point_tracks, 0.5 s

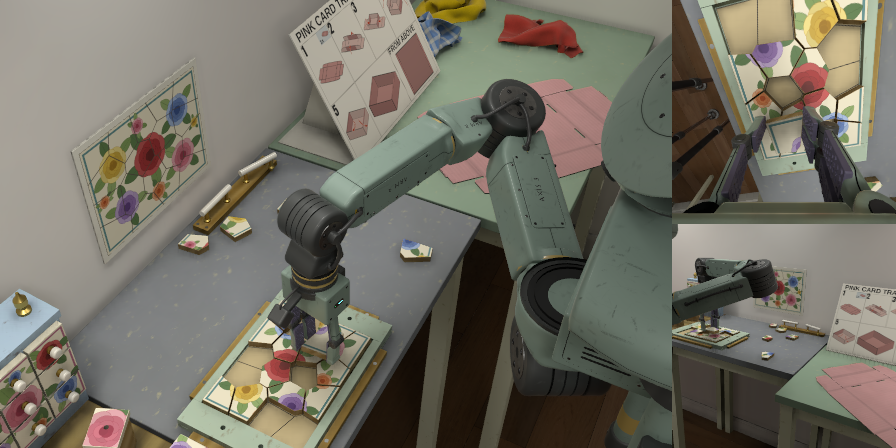R -27 178 1157, 1 73 68, -76 -43 48, 46. Base. Camera 976, -1 -74 -67
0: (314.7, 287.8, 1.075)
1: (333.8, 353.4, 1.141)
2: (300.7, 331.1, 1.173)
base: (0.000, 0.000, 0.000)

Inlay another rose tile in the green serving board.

0: (284.2, 363.7, 0.990)
1: (304.3, 430.1, 1.055)
2: (273.8, 404.6, 1.086)
